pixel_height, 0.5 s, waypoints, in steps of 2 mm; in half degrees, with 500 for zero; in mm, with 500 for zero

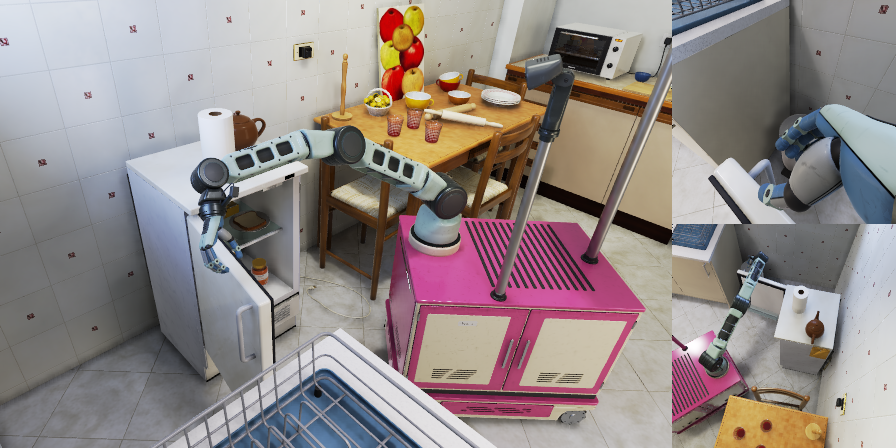R -220 698 908, 61 77 -18, -52 21 -83, 38, tips 12 14 104, 18 64 106, 3 65 105, -10 65 102, -23 67 92. Camera 1606, 3 54 84, 100 -5 0

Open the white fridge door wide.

R236246471487500513501t500500500i500499500m500500500r500500500l500499500
